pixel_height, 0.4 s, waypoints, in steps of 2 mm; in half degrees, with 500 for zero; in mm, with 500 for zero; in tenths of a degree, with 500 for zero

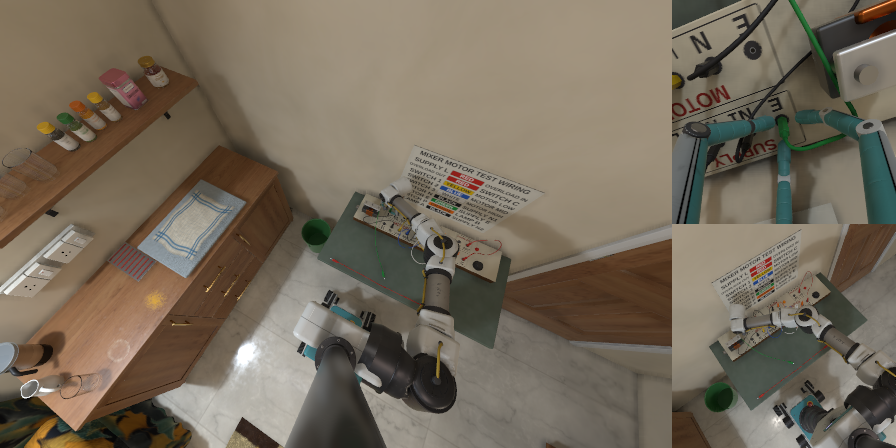R 311 1131 613, 7 99 15, -22 -13 97, 27, tips 0 -18 200, 22 8 200, -16 9 200. Base. Camera 1958, 0 91 42, 100 0 0

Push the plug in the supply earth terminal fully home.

R390208418500500500496t500500500i493502500m500500500 B500500500
